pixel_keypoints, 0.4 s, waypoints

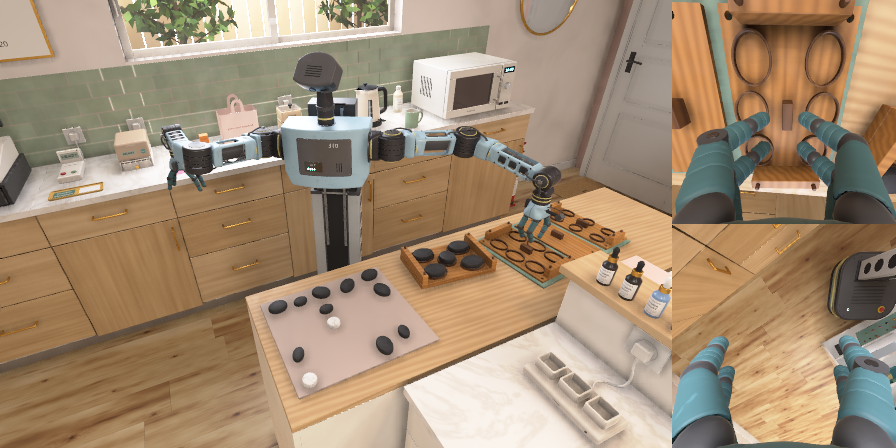R -613 -158 1648, 4 84 54, 99 5 -15, 112, tips 19 -66 131, 19 66 131, -19 66 131, -19 -66 131. L 692 37 1421, 4 84 54, -87 30 -40, 29, tips 19 23 132, 19 -22 131, -19 -23 131, -19 23 131. Base. Camera 916, -4 -84 -54

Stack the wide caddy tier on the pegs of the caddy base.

R344401500 L696490519682535517693528520t500500500i500500500m500500500r500500500 B500500500
